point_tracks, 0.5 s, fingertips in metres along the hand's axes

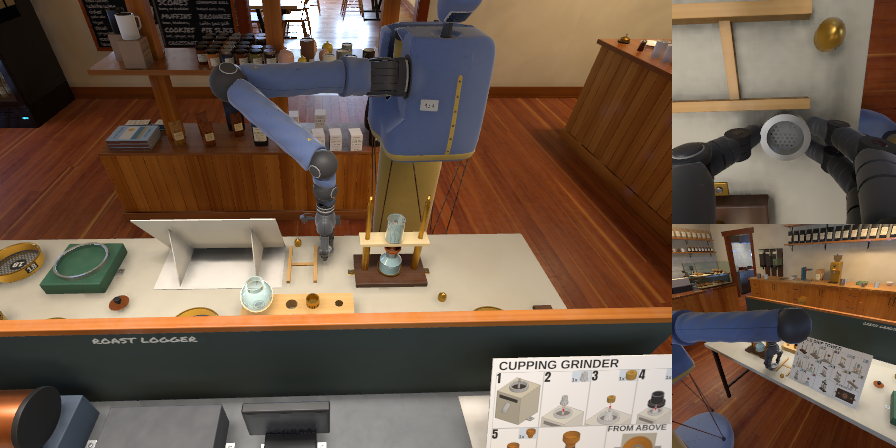R -37 89 1333, -1 76 65, 6 -65 76, 47, tips 0 -35 176, 15 34 178, -15 34 178. Base. Camera 1763, 1 -76 -65
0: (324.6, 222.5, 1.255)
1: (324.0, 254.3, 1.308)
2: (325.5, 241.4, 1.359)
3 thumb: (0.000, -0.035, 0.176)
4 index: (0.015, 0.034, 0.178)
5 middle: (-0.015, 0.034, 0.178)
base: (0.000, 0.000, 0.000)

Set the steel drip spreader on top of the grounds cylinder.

0: (324.5, 203.7, 1.204)
1: (323.7, 236.2, 1.262)
2: (325.9, 226.3, 1.302)
3 thumb: (0.000, -0.016, 0.171)
4 index: (0.015, 0.019, 0.174)
5 middle: (-0.015, 0.019, 0.174)
